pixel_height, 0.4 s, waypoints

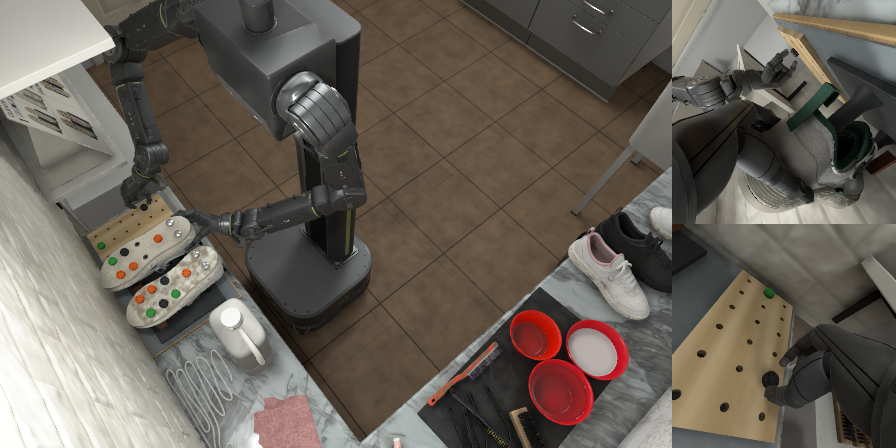R -587 1224 756, 1 100 0, -92 1 -40, 18, tips 13 18 105, 13 60 105, 5 36 62, -8 34 56, -18 33 50. L -423 1143 606, -78 -7 -62, 62 1 -78, 68, tips 12 7 104, 18 -71 106, 4 -76 106, -10 -77 103, -23 -76 91. Base. Camera 1271, 0 87 49, 100 0 0

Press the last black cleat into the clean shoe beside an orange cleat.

R142205035500500500501t500501500i500500501m500500500r500500499l500500500 L179234129500500500485t498468502i499518497m499510499r500505500l499502501 B500500500
